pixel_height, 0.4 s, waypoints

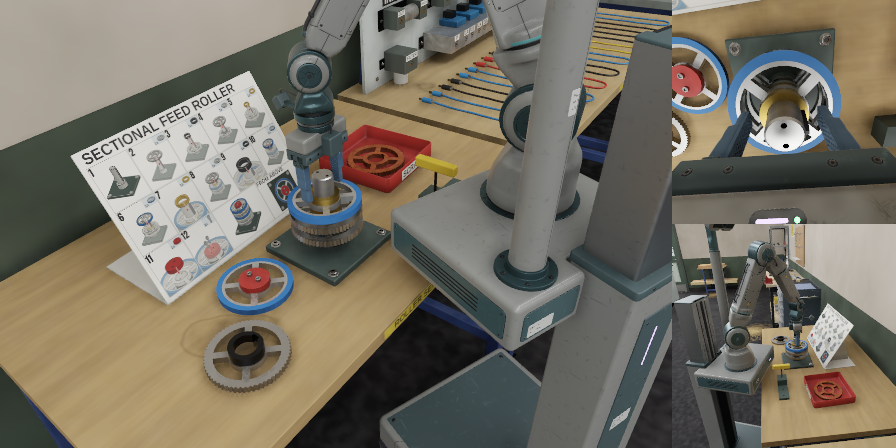R -64 540 859, 1 100 0, 64 0 77, 74. Base. Camera 682, -4 59 80, 100 7 0

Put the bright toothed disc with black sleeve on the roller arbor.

R310158212500500500500 B500500500
